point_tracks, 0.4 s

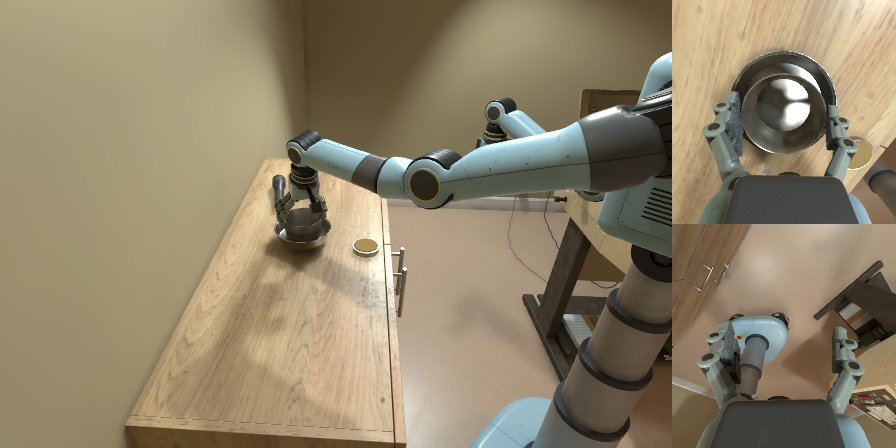R 467 -127 1323, 0 85 52, 75 -34 56, 104. L -89 -13 1108, -9 67 74, 95 -16 27, 94. Camera 1482, 1 -85 -52
0: (491.9, 146.1, 1.260)
1: (473.0, 188.3, 1.288)
2: (494.9, 176.9, 1.358)
10: (302.8, 184.3, 1.019)
11: (322.0, 214.6, 1.123)
12: (279.7, 221.6, 1.092)

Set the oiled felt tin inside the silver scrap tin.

0: (491.9, 146.2, 1.260)
1: (473.0, 188.3, 1.288)
2: (494.9, 176.9, 1.358)
10: (303.1, 186.1, 1.022)
11: (324.1, 216.0, 1.127)
12: (278.2, 223.6, 1.094)
